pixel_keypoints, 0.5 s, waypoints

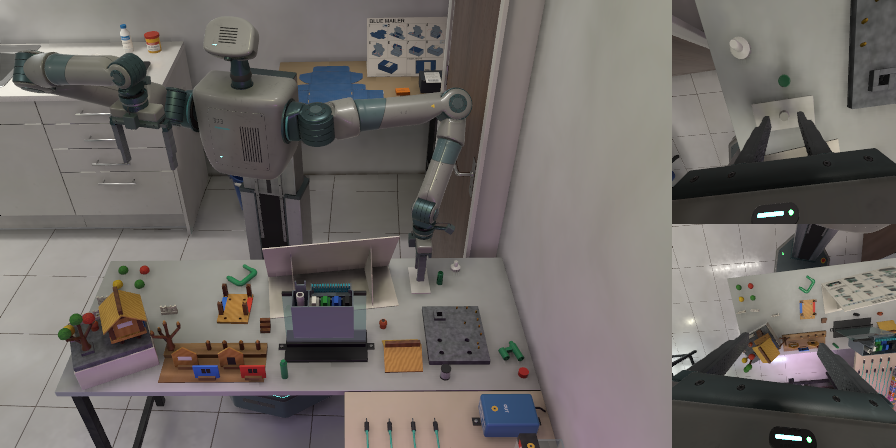R -498 -169 1658, 2 77 63, 96 15 -22, 128. L 282 160 2082, 2 78 63, 0 63 -78, 50. Base. Camera 1491, -2 -77 -63

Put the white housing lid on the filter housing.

R305346500 L584537507583588507580567507 B500500500
